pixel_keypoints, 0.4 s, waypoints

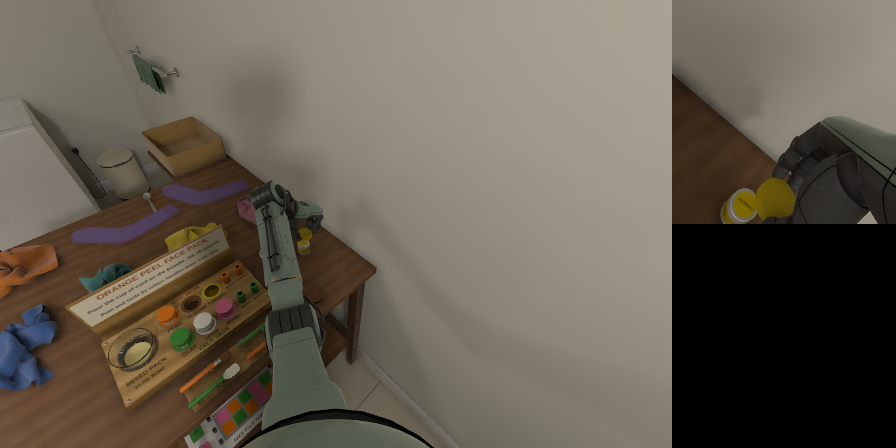R -102 26 979, 1 72 70, 66 -52 53, 40, tips 19 25 149, 32 84 150, 7 83 149, -14 51 67. Base. Head 0 44. Camera 814, 0 -72 -70

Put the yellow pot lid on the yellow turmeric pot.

R464476525463520527472510519t503527493i498485496m501490496r500500500 B500500500
